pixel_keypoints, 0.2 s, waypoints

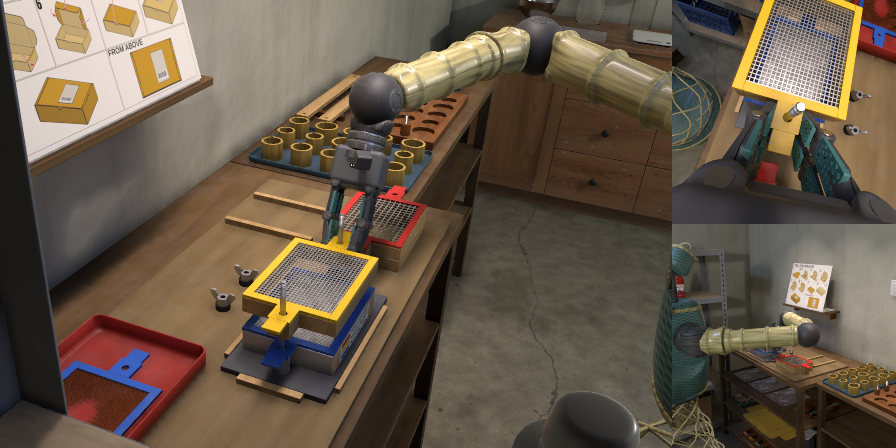R 12 26 1131, -23 97 -1, -93 -21 29, 31. Base. Camera 675, 6 -88 -48

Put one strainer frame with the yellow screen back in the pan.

R522431509511541512500536504 B500500500
